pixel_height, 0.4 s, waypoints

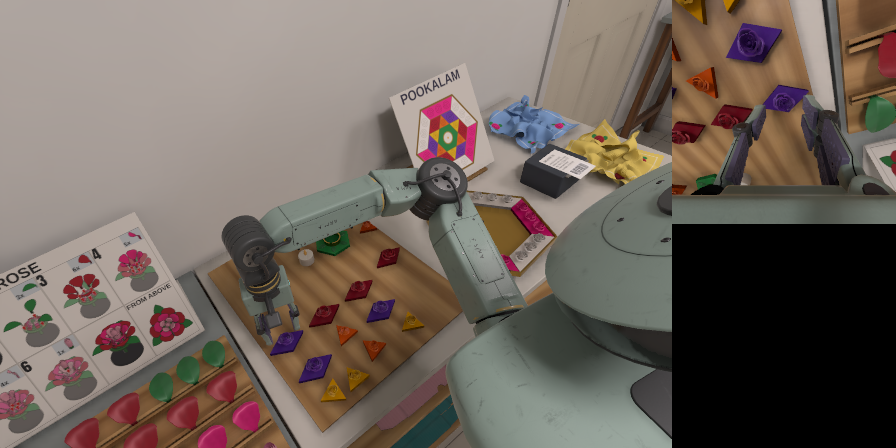R -193 689 443, 0 100 0, -95 0 -31, 46. Base. Camera 761, -8 68 72, 99 12 0

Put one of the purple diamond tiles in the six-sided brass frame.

R283334043500500500500
